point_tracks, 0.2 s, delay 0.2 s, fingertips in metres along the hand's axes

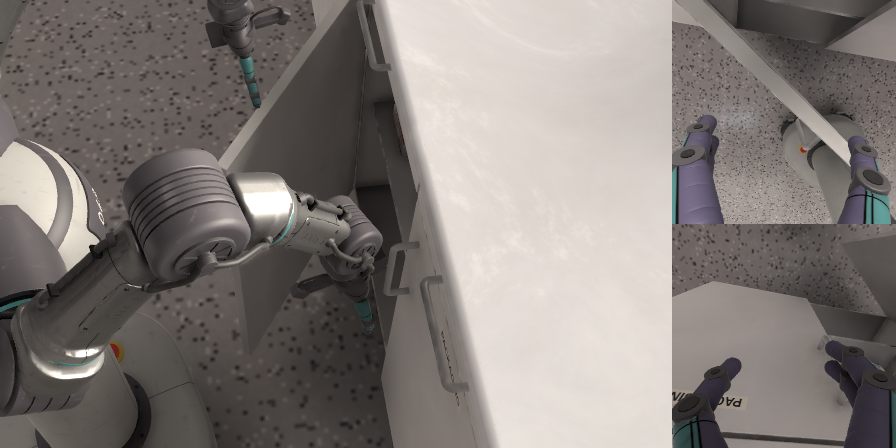R 24 95 995, 10 49 87, -40 -78 48, 56, tips 0 -35 96, 8 33 97, -8 33 97. L -116 -203 1114, 10 52 85, 22 82 -53, 83, tips 0 50 96, 8 -49 97, -8 -49 97. Camera 1601, 3 -54 -84
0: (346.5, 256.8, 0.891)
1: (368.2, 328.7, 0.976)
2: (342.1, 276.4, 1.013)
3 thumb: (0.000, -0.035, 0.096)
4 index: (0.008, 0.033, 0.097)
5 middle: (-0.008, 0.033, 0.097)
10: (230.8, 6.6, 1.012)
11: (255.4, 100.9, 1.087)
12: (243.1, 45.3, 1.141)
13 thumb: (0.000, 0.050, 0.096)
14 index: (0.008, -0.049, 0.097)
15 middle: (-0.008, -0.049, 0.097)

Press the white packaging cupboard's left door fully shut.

0: (329.7, 255.4, 0.915)
1: (365.3, 313.2, 1.004)
2: (347.7, 273.4, 1.034)
3 thumb: (0.000, -0.025, 0.097)
4 index: (0.008, 0.023, 0.097)
5 middle: (-0.008, 0.023, 0.097)
10: (197.8, 18.2, 1.072)
11: (228.6, 107.9, 1.140)
12: (235.4, 53.7, 1.197)
